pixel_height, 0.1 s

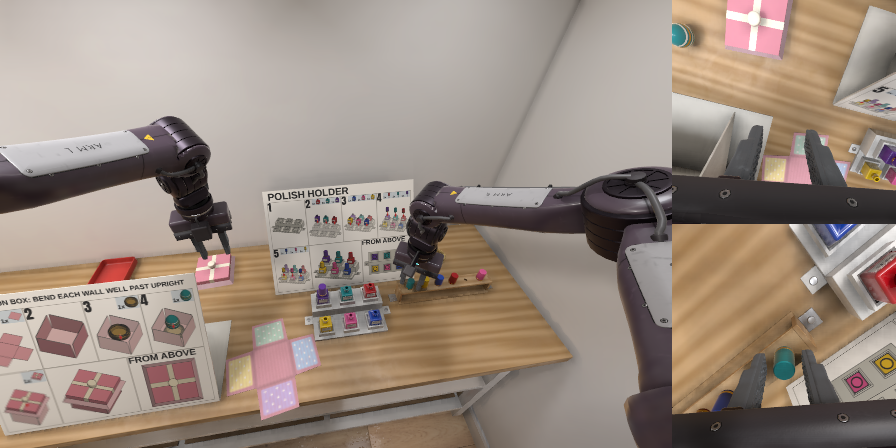R 206 629 448, 0 100 0, -90 0 44, 34. L -283 485 434, 0 100 0, 95 0 31, 40. Base. Camera 699, 0 68 74, 100 0 0

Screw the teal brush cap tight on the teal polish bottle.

R410281070500500500466 L215250214 B500500500
